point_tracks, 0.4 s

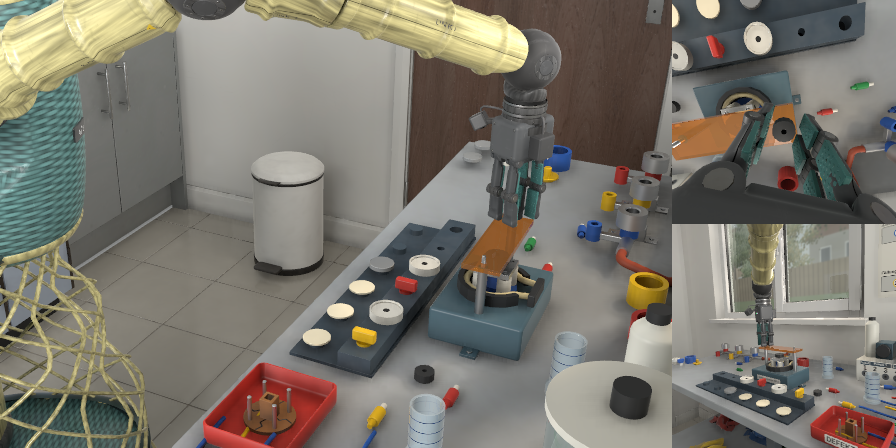R 273 -26 1377, -1 90 44, 79 -26 55, 36. Camera 747, 1 -90 -45
0: (521.0, 132.3, 1.324)
1: (500.6, 210.6, 1.362)
2: (525.6, 201.3, 1.392)

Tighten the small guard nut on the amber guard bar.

0: (521.0, 133.3, 1.324)
1: (510.4, 211.5, 1.362)
2: (515.8, 202.1, 1.393)
